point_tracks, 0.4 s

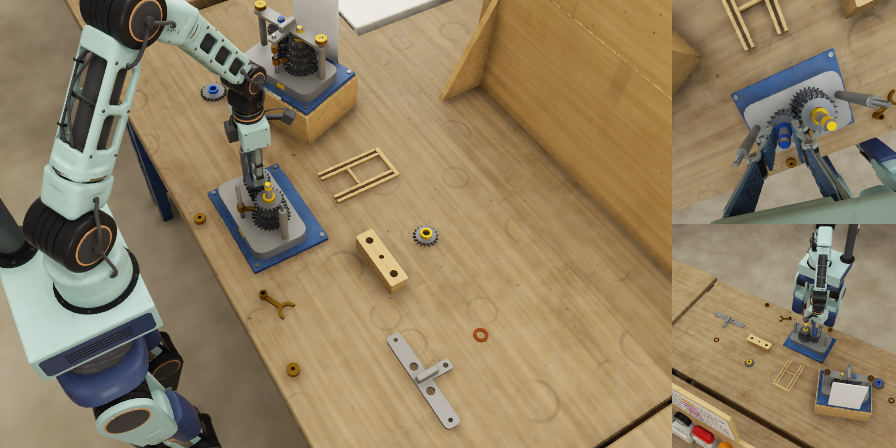R -178 -115 1515, -1 59 81, 37 75 -54, 26. Base. Camera 1301, 0 -58 -81
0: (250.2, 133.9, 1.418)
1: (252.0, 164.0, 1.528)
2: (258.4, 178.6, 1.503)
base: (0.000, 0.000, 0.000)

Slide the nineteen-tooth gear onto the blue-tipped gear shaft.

0: (250.5, 135.4, 1.422)
1: (251.4, 163.3, 1.535)
2: (259.5, 182.1, 1.503)
